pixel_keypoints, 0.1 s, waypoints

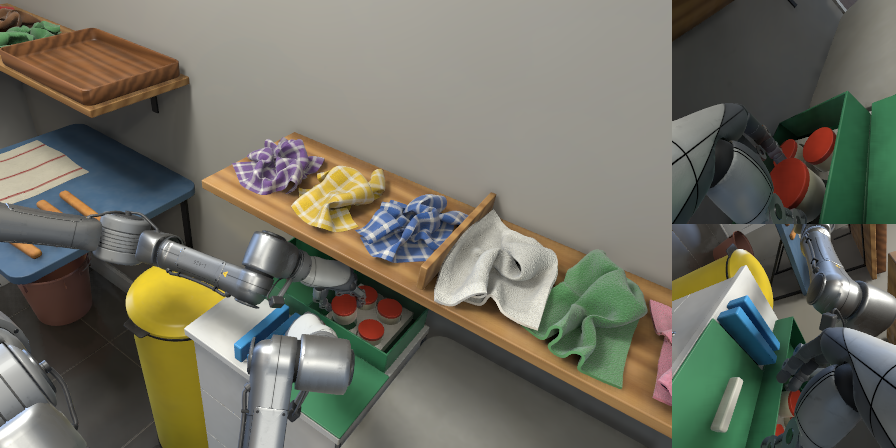R -23 237 954, 35 44 83, -63 -55 56, 59, tips 12 13 134, 25 88 135, 6 88 136, -11 43 71. L 19 175 1129, 22 63 75, -97 19 12, 33, tips 13 -16 134, 17 -82 135, 7 -48 68, -11 -47 61. Base. Camera 1637, 7 -80 -60

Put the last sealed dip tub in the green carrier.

R460666500501716498473669501t500500500i501499500m500500500r500500500 L495575503499624501516620503t501487498i500512498m500501500r500501500
